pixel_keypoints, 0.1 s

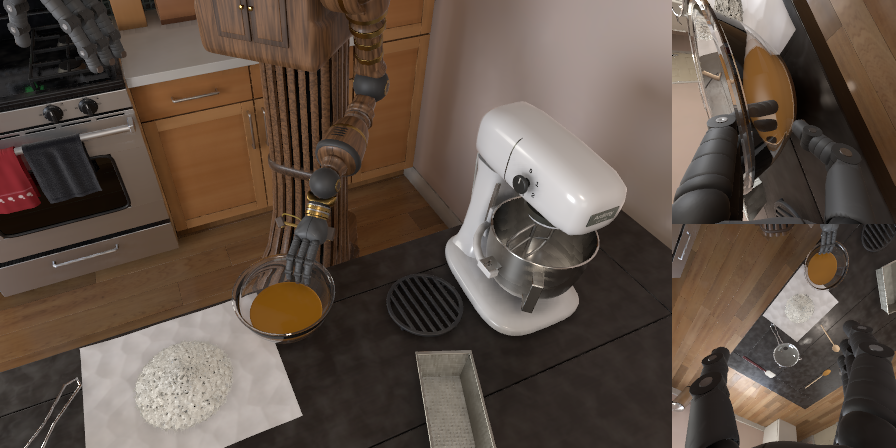R -373 -245 667, 0 72 70, 93 26 -27, 126, tips 0 -75 145, 23 74 147, 0 74 147, -23 74 147. L -83 126 1177, -24 97 -7, 21 13 97, 17, tips 0 19 145, 23 -16 147, 0 -16 147, -23 -16 147. Camera 961, 0 -72 -70

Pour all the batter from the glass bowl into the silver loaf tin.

R188112500 L477505500466577496462576504t500496500i500506500m500506500r500506500
